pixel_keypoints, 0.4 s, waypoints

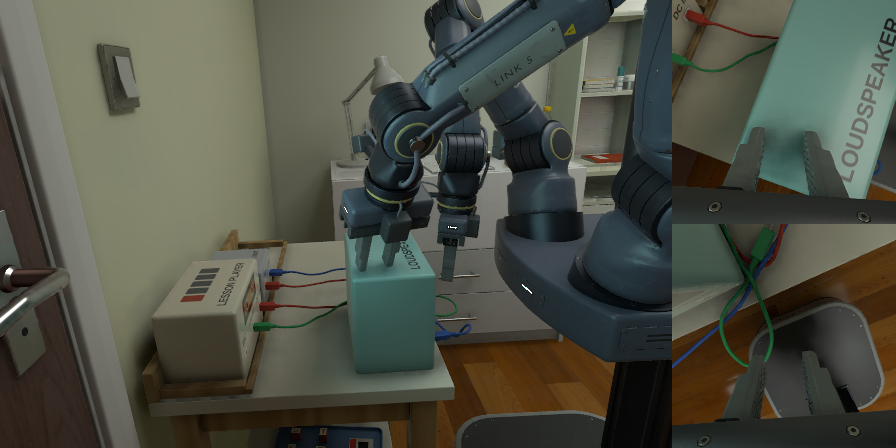R 214 89 839, -2 94 33, 30 -31 90, 30. L 57 51 637, -8 73 68, 95 -14 27, 31. Base. Camera 1176, -5 -95 -31

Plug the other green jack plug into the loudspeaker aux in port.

R568476587573567566585555553 L551474512556562509520572508 B500500500
